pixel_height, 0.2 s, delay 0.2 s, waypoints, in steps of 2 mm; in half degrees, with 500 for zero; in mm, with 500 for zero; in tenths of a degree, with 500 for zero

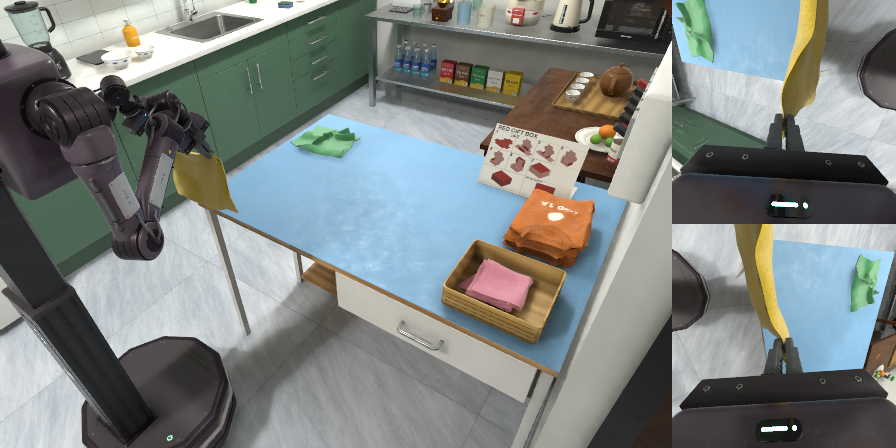R -420 658 1164, 26 90 36, 51 -44 74, 4. L -597 659 1290, 26 90 36, -52 44 -73, 4. Base. Camera 1739, -4 63 77, 100 6 0

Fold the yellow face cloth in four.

R208152540500500500496 L161135540500499501496 B496509493
